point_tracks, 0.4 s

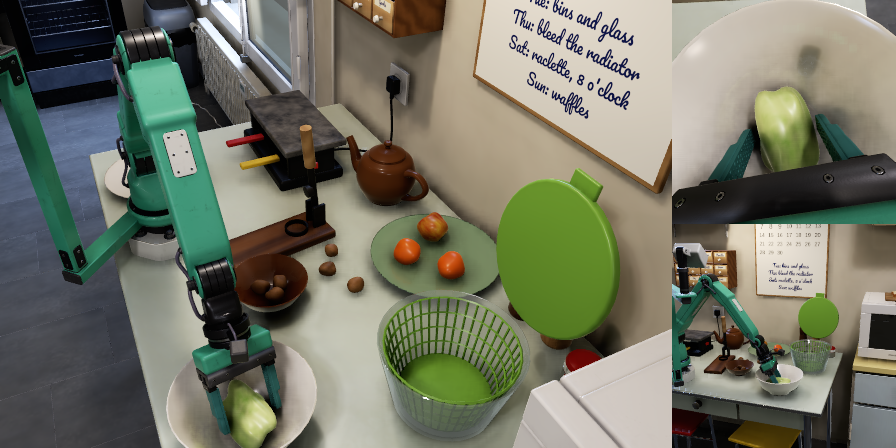R -132 289 911, 21 96 21, -82 29 -50, 78. Camera 821, 0 -79 -61
0: (229.7, 339.3, 0.886)
1: (276.4, 396.9, 0.935)
2: (219.8, 425.3, 0.886)

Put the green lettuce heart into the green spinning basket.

0: (228.2, 340.1, 0.887)
1: (273.1, 398.8, 0.934)
2: (219.9, 425.3, 0.887)
